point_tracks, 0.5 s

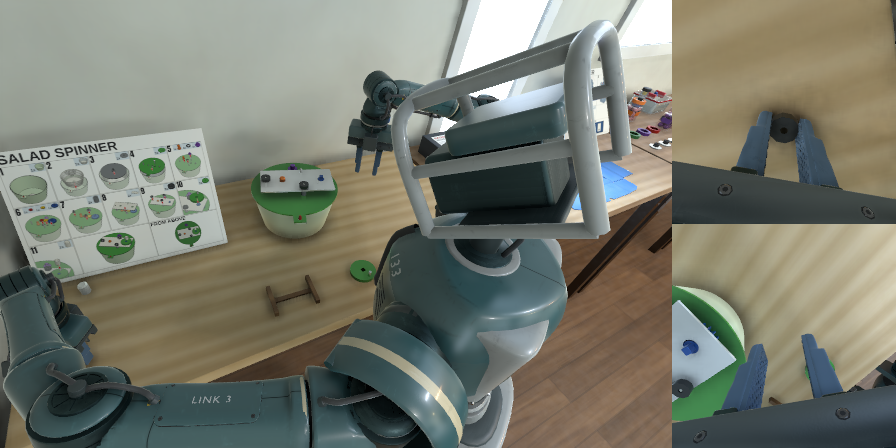R 80 -145 893, -8 73 68, 98 20 -9, 34. L -502 256 665, -9 74 67, -99 -15 4, 24. Base. Camera 695, 9 -73 -68
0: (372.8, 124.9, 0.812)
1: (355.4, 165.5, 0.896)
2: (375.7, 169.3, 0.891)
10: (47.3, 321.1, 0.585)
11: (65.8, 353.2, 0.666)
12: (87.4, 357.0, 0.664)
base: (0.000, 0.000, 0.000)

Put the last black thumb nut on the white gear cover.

10: (39.3, 303.8, 0.554)
11: (66.0, 340.4, 0.634)
12: (76.1, 342.7, 0.633)
